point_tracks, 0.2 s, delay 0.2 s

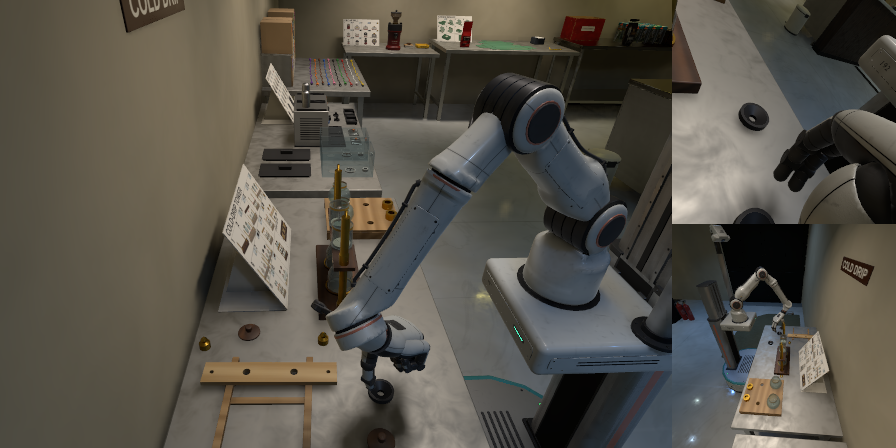R 110 324 936, -3 84 54, 73 -36 59, 72, tips 21 20 176, 33 113 178, 9 113 178, -14 57 94, -30 56 85. Base. Camera 840, 3 -85 -53
0: (389.6, 330.9, 0.872)
1: (370.4, 380.9, 0.909)
2: (397.7, 357.6, 0.964)
3: (0.021, 0.020, 0.176)
4: (0.033, 0.113, 0.178)
5: (0.009, 0.113, 0.178)
6: (-0.014, 0.057, 0.094)
7: (-0.030, 0.056, 0.085)
base: (0.000, 0.000, 0.000)

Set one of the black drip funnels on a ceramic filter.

0: (386.8, 342.0, 0.878)
1: (367.6, 391.8, 0.914)
2: (394.8, 368.4, 0.969)
6: (-0.015, 0.057, 0.094)
